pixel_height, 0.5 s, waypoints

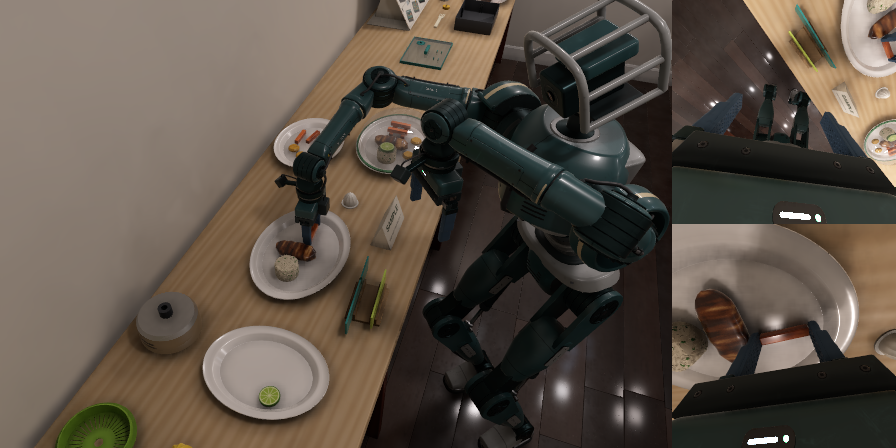R -61 1014 1037, 0 100 1, 28 -1 96, 65. L 180 722 783, 0 100 0, -33 0 94, 110. Base. Camera 1039, 0 69 72, 100 0 0

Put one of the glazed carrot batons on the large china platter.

R311231020500500500507 L429213316
